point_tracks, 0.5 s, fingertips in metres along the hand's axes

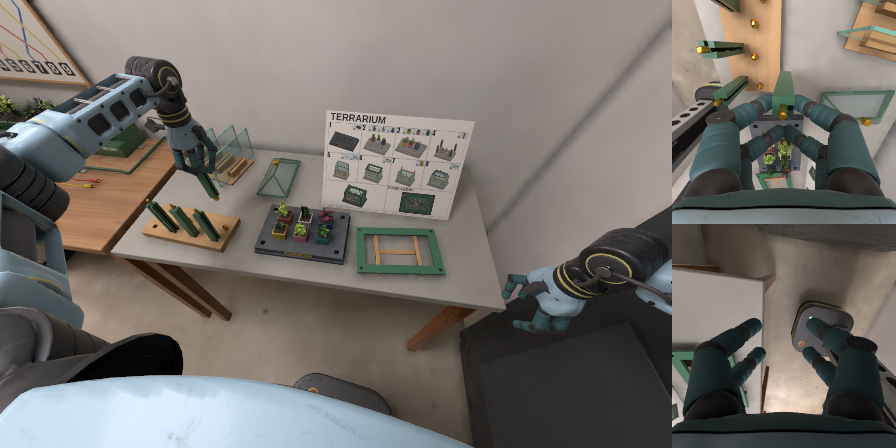R 391 178 511, 0 59 80, -2 80 -59, 46, tips 19 -31 131, 19 31 131, -19 30 131, -19 -30 131. L -348 -147 643, 0 60 80, 19 -78 59, 13, tips 19 14 130, 19 -15 130, -19 -5 127, -19 5 127. Base. Head 15 53. Camera 636, 0 -60 -80
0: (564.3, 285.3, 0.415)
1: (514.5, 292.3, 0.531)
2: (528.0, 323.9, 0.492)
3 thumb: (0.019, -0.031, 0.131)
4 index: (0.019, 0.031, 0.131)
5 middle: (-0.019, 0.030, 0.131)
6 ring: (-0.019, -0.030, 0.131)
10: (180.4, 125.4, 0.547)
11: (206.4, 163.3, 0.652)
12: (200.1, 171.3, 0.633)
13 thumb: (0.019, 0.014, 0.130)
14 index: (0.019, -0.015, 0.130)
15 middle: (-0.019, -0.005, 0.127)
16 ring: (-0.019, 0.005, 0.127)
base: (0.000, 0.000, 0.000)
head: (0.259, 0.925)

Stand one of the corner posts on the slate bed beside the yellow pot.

0: (564.4, 285.5, 0.415)
1: (514.6, 292.5, 0.530)
2: (528.0, 323.9, 0.492)
10: (219.1, 146.7, 0.505)
11: (239.2, 185.0, 0.607)
12: (235.9, 190.8, 0.595)
13 thumb: (0.019, -0.010, 0.118)
14 index: (0.019, 0.021, 0.107)
15 middle: (-0.019, 0.019, 0.110)
16 ring: (-0.019, -0.019, 0.110)
